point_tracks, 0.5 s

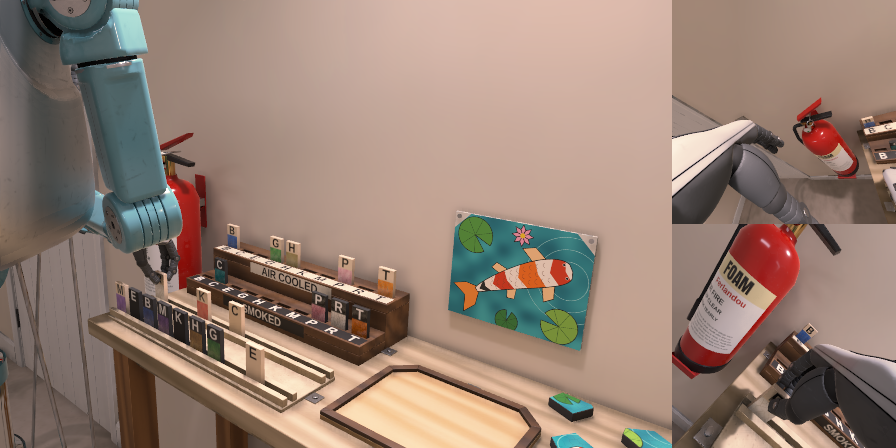R -380 112 1201, 10 91 40, 63 -37 68, 8, tips 15 35 125, 21 58 126, 4 58 126. L -502 -262 1126, -3 97 25, -9 25 -96, 96, tips 15 12 123, 21 -106 124, 4 -106 125. Base. Camera 489, 3 -97 -26
0: (145.9, 224.3, 1.153)
1: (153.8, 277.5, 1.192)
2: (164.7, 271.9, 1.211)
3: (0.015, 0.035, 0.125)
4: (0.021, 0.058, 0.126)
5: (0.004, 0.058, 0.126)
10: (82.3, 31.5, 1.095)
11: (72.1, 94.7, 1.070)
12: (101.7, 93.1, 1.182)
13: (0.015, 0.012, 0.123)
14: (0.021, -0.106, 0.124)
15: (0.004, -0.106, 0.125)
base: (0.000, 0.000, 0.000)

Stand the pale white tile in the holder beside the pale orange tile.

0: (146.0, 227.4, 1.154)
1: (155.5, 279.6, 1.196)
2: (163.3, 275.5, 1.210)
3: (0.017, 0.052, 0.119)
4: (0.021, 0.047, 0.122)
5: (0.004, 0.051, 0.123)
10: (82.4, 31.4, 1.095)
11: (72.2, 94.6, 1.070)
12: (101.8, 93.0, 1.182)
